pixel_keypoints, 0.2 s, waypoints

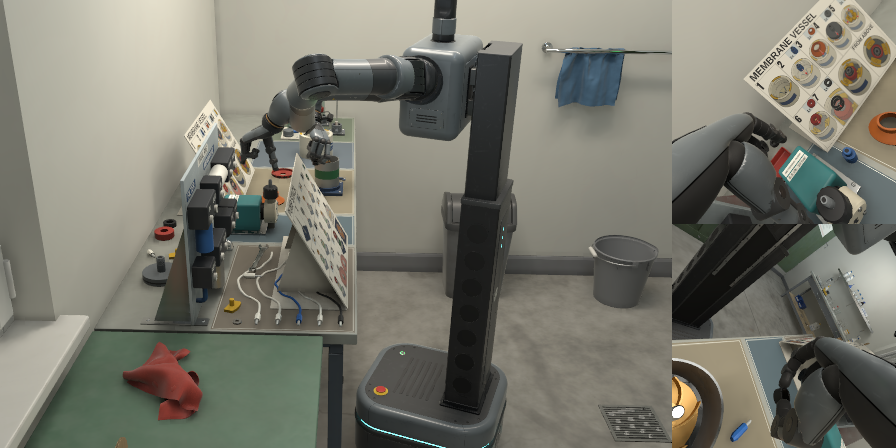R -68 -198 2420, -25 96 15, 49 26 -83, 6, tips 17 29 107, 25 59 109, 6 45 64, -14 43 57. L -231 -178 2187, -2 91 42, 93 17 -33, 67, tips 17 10 123, 29 -102 125, 6 -44 75, -13 -40 66. Base. Camera 949, 1 -91 -41

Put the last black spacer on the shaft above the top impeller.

R492333526483385523486386526t502507497i500493496m500500500r500499501 L420350500433412501410405500t499499500i500500500m500500500r500500499 B500500500
